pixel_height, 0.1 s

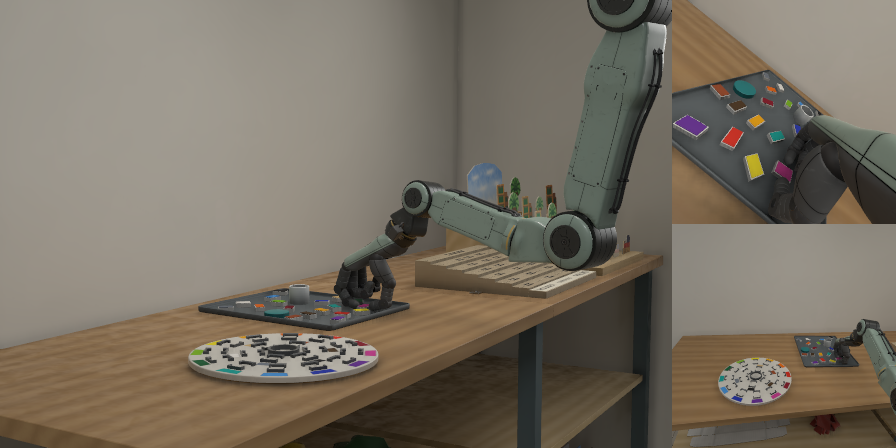R 57 362 1923, 0 100 0, -84 0 54, 11, tips 22 35 129, 24 77 130, 8 52 90, -14 48 80. Base. Camera 364, 0 10 100, 100 0 0

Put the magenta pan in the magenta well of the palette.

R364310001500500500497t500503500i500497501m500500500r500500500 B500500500
